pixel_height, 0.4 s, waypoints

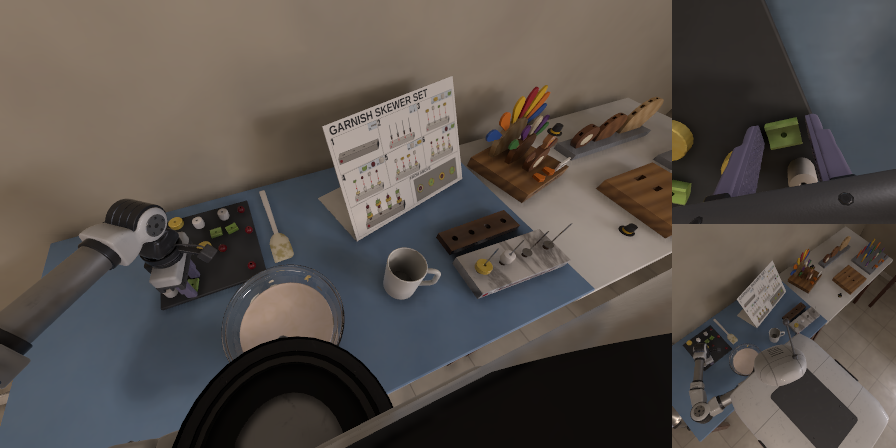R -328 577 279, -1 100 -1, 19 -1 -98, 39. Base. Head -22 52. Camera 605, 0 79 61, 100 0 0

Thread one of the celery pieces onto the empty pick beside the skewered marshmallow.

R192283026501500499497 B499500500
